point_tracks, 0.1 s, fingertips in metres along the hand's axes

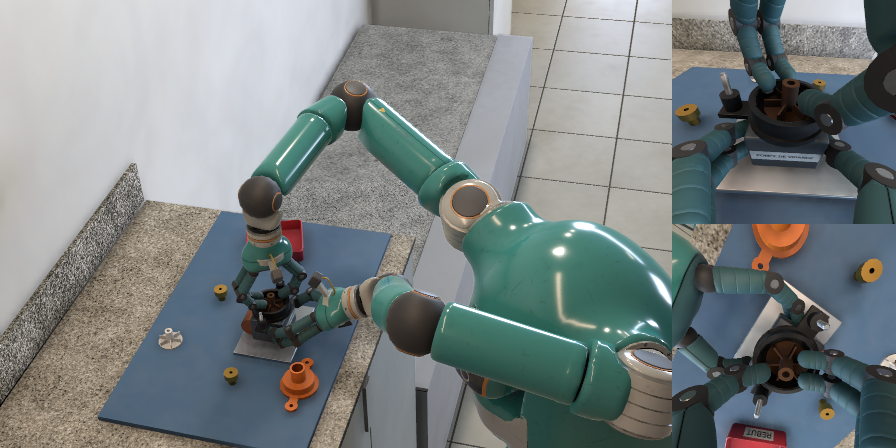R -116 139 1897, 5 78 62, -94 25 -25, 24, tips 0 -21 130, 12 21 131, -12 20 131. L -98 176 1915, -84 24 49, 27 -61 75, 64, tips 0 43 145, 12 -38 147, -12 -38 147. Base. Camera 2288, -6 -78 -62
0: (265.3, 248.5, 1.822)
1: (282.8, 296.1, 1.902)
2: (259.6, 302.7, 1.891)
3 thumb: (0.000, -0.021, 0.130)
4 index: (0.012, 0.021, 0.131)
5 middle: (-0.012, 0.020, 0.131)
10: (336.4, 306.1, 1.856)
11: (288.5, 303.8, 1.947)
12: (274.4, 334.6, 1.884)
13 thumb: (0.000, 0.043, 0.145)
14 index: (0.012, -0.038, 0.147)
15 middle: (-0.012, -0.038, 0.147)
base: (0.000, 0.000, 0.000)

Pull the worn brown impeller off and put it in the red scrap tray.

0: (265.4, 248.4, 1.822)
1: (281.0, 296.5, 1.901)
2: (261.6, 302.0, 1.892)
3 thumb: (0.000, -0.017, 0.130)
4 index: (0.012, 0.016, 0.131)
5 middle: (-0.012, 0.016, 0.131)
10: (335.6, 305.7, 1.855)
11: (286.2, 306.1, 1.939)
12: (274.8, 331.4, 1.888)
13 thumb: (0.000, 0.013, 0.138)
14 index: (0.012, -0.016, 0.142)
15 middle: (-0.012, -0.016, 0.142)
